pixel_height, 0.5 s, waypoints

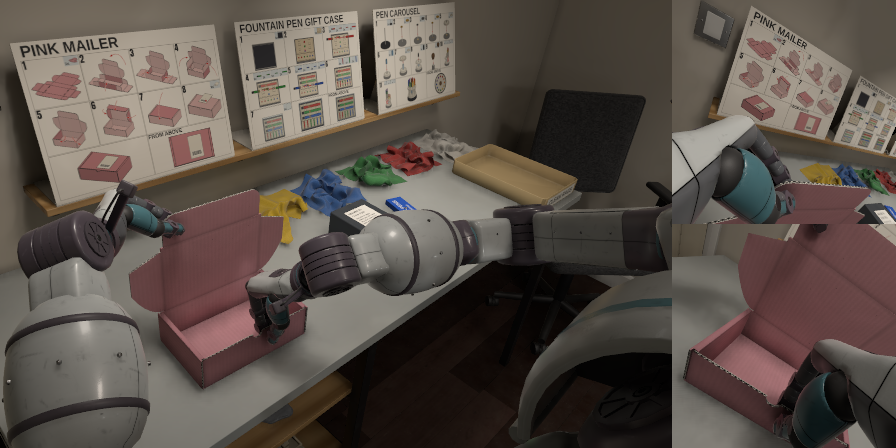R -56 710 748, -1 100 2, -67 -2 74, 0, tips 20 47 153, 28 63 154, 7 64 155. L -232 509 776, 61 53 59, 69 3 -73, 0, tips 21 -46 152, 28 -64 154, 6 -65 154. Base. Camera 763, 5 52 85, 100 -10 0

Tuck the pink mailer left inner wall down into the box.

R267334045500500500501t504529488i501479491m500490495 L167224250521500521500t503479492i500514494m500509496 B500500500
